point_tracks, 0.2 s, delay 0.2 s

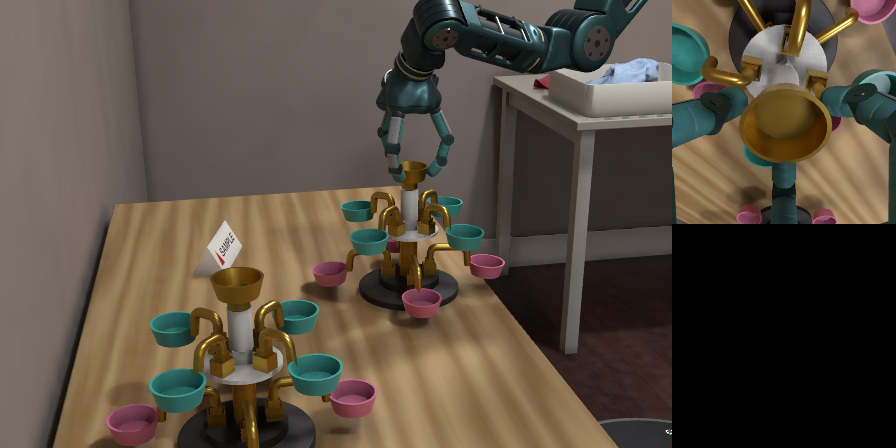R 114 -88 1380, 2 95 32, 54 26 -80, 55, tips 0 -36 152, 31 18 152, -30 17 151. Base. Camera 598, -2 -94 -34
0: (407.9, 91.1, 1.342)
1: (393.6, 162.1, 1.410)
2: (422.2, 172.0, 1.350)
3: (0.000, -0.036, 0.152)
4: (0.031, 0.018, 0.152)
5: (-0.030, 0.017, 0.151)
base: (0.000, 0.000, 0.000)

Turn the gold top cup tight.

0: (409.0, 91.1, 1.342)
1: (382.4, 166.6, 1.385)
2: (433.9, 166.9, 1.378)
3: (0.000, -0.038, 0.152)
4: (0.033, 0.019, 0.151)
5: (-0.034, 0.020, 0.151)
